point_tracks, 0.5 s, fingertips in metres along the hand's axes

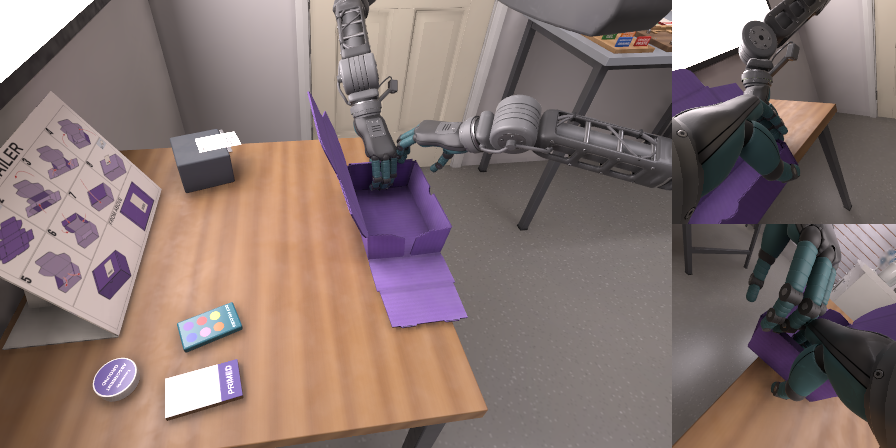R 97 -104 868, -2 72 69, 36 65 -67, 32, tips 15 23 124, 21 72 125, 4 70 125, -12 71 121. L 182 -140 830, -18 46 87, 86 51 -9, 52, tips 15 -13 125, 21 -80 126, 4 -81 125, -13 -80 122. Base. Camera 1275, 2 -72 -69
0: (383.6, 129.0, 0.785)
1: (373.1, 170.1, 0.886)
2: (383.2, 183.4, 0.851)
3 thumb: (0.015, 0.023, 0.124)
4 index: (0.021, 0.072, 0.125)
5 middle: (0.004, 0.070, 0.125)
6 ring: (-0.012, 0.071, 0.121)
10: (443.2, 119.3, 0.726)
11: (434.6, 166.2, 0.827)
12: (405.0, 149.6, 0.834)
13 thumb: (0.015, -0.013, 0.125)
14 index: (0.021, -0.080, 0.126)
15 middle: (0.004, -0.081, 0.125)
16 ring: (-0.013, -0.080, 0.122)
base: (0.000, 0.000, 0.000)

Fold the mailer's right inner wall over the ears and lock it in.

0: (385.2, 121.6, 0.767)
1: (374.9, 164.2, 0.868)
2: (383.6, 177.7, 0.833)
3 thumb: (0.015, 0.024, 0.124)
4 index: (0.021, 0.071, 0.125)
6 ring: (-0.013, 0.071, 0.122)
10: (438.3, 127.3, 0.737)
11: (434.3, 172.8, 0.837)
12: (403.8, 157.7, 0.847)
15 middle: (0.002, -0.082, 0.128)
16 ring: (-0.015, -0.086, 0.122)
